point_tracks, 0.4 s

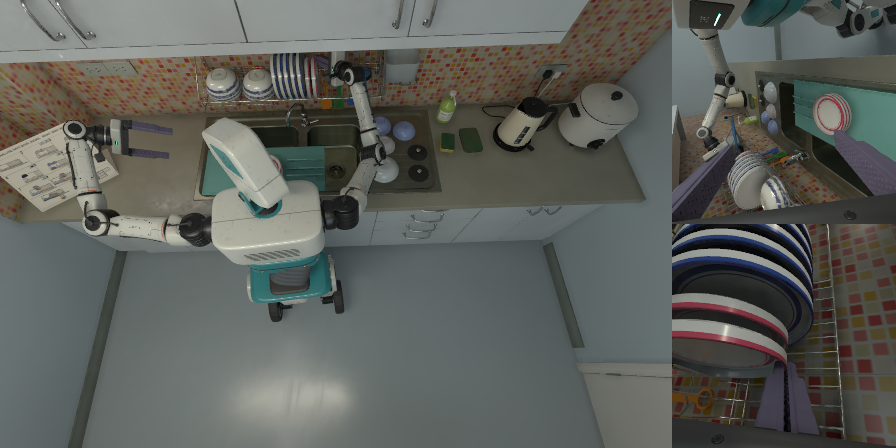R -81 -693 1347, -58 -56 59, 2 -74 -67, 3. L -613 -290 1167, 85 2 52, -48 44 76, 128. Base. Camera 1350, -2 -39 -92
0: (332.3, 64.9, 1.275)
1: (315.8, 60.3, 1.354)
2: (315.7, 54.4, 1.339)
10: (126.7, 137.7, 1.105)
11: (164.6, 155.2, 1.224)
12: (167.8, 129.6, 1.111)
base: (0.000, 0.000, 0.000)

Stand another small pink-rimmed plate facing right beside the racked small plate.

0: (332.1, 65.1, 1.276)
1: (315.7, 62.6, 1.361)
2: (315.5, 52.4, 1.334)
10: (126.7, 137.6, 1.105)
11: (164.6, 155.1, 1.224)
12: (167.7, 129.5, 1.111)
